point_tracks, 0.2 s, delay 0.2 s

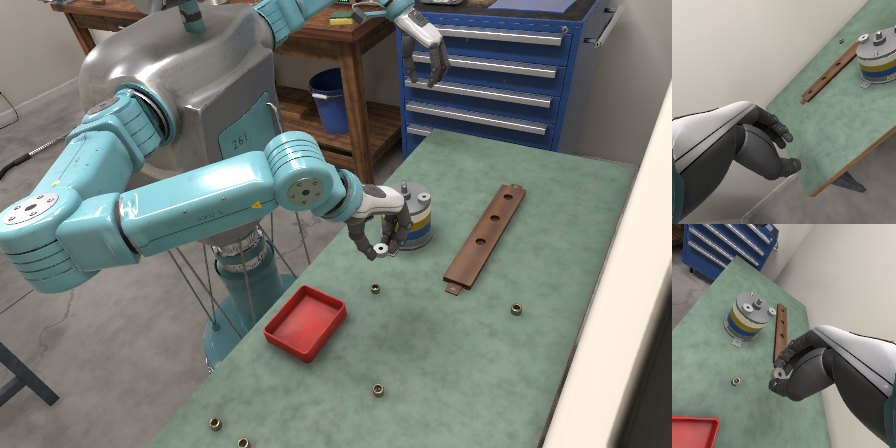R 65 35 680, 14 75 65, 84 -43 32, 15, tips 15 32 124, 23 62 125, 6 61 125. L 188 -313 989, 14 75 65, -79 -31 53, 27, tips 15 -26 125, 23 -68 126, 6 -68 126. Base. Camera 606, -14 -75 -65
0: (371.8, 180.8, 0.603)
1: (369.5, 251.7, 0.675)
2: (388.5, 241.2, 0.686)
3: (0.015, 0.032, 0.124)
4: (0.023, 0.062, 0.125)
5: (0.006, 0.061, 0.125)
10: (421.4, 19.5, 0.911)
11: (412.9, 75.6, 1.002)
12: (432.3, 78.8, 0.977)
13: (0.015, -0.026, 0.125)
14: (0.023, -0.068, 0.126)
15: (0.006, -0.068, 0.126)
base: (0.000, 0.000, 0.000)

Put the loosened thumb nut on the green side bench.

0: (362.9, 241.3, 0.581)
1: (364.3, 302.3, 0.660)
2: (378.3, 301.4, 0.658)
3: (0.016, 0.044, 0.121)
4: (0.022, 0.056, 0.123)
5: (0.007, 0.055, 0.123)
10: (421.4, 19.4, 0.911)
11: (412.9, 75.5, 1.002)
12: (432.4, 78.7, 0.977)
13: (0.015, -0.025, 0.125)
15: (0.006, -0.067, 0.126)
